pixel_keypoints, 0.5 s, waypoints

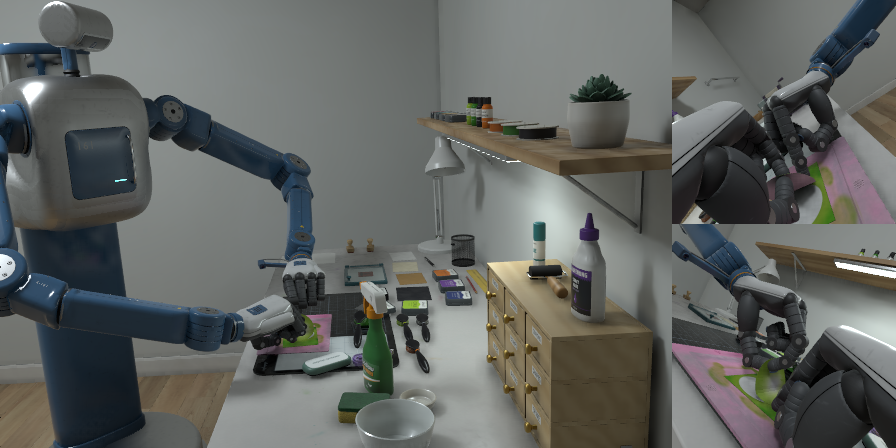R -115 288 1535, 42 64 64, 63 -71 30, 0, tips 30 63 114, 24 72 178, 8 62 105, -14 57 94, -32 55 85. L -99 256 1577, 9 93 -35, -4 35 94, 0, tips 25 -56 154, 27 -73 156, 9 -62 94, -14 -58 84, -30 -58 76. Camera 1367, -6 -98 -20

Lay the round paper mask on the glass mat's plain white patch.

R430633501451677501456667501t500501499i500500499m500500500r500500500l500500500 L458579499461647500461645500t501496498i501504498m500498495r499497495l500499497
